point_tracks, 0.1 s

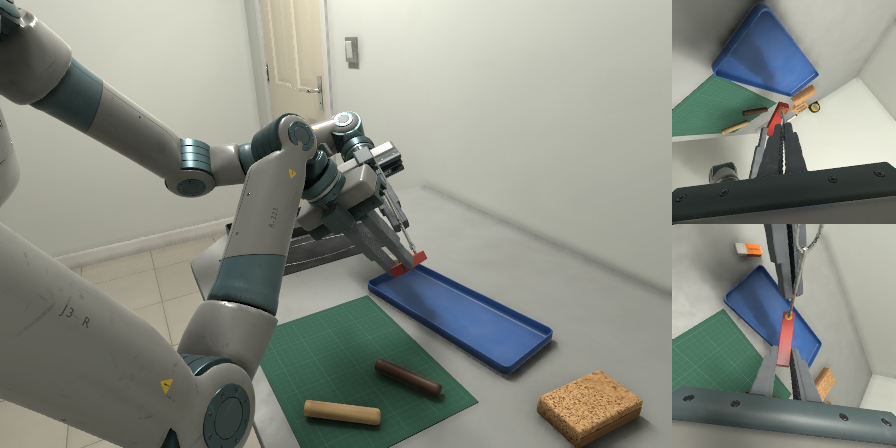R 99 61 693, 65 64 40, 74 -42 -53, 21. L 112 -4 774, 34 74 -58, 90 -44 -3, 4. Camera 476, -6 -91 -41
0: (348.9, 212.1, 0.645)
1: (386.8, 266.2, 0.704)
2: (407.8, 256.7, 0.682)
10: (371.5, 175.4, 0.844)
11: (404.3, 217.9, 0.774)
12: (391.9, 224.0, 0.775)

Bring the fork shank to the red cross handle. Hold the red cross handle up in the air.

0: (348.5, 211.4, 0.644)
1: (391.5, 262.9, 0.699)
2: (401.8, 258.3, 0.688)
10: (386.6, 167.5, 0.834)
11: (406.1, 217.7, 0.767)
12: (396.6, 222.5, 0.776)
